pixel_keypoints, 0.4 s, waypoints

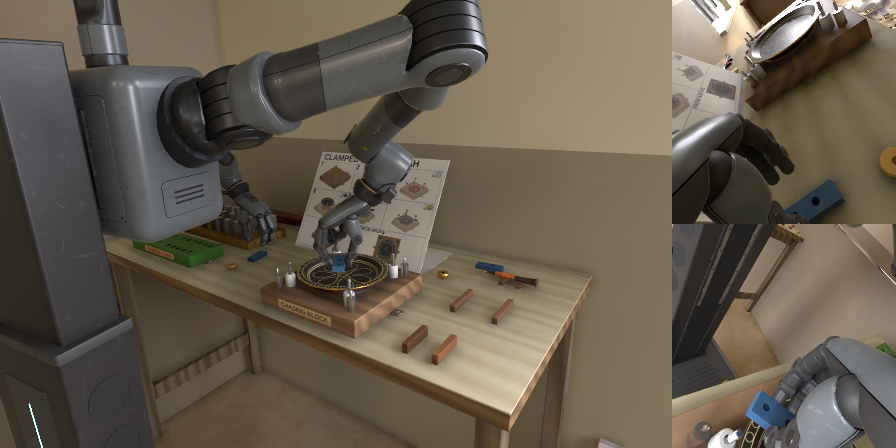R 8 72 910, 4 95 31, -99 1 10, 19, tips 17 30 123, 25 66 124, 6 65 124, -13 42 57. L -230 44 1287, 4 96 29, -89 -10 45, 40, tips 17 -18 124, 26 -74 125, 6 -75 124, -13 -40 67. Base. Camera 469, -4 -95 -29

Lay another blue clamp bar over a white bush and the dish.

R509470463517557466505559459t501513496i499493498m500493498r500499500 L416461500411519502430523499t500500500i500500500m500500500r500500500
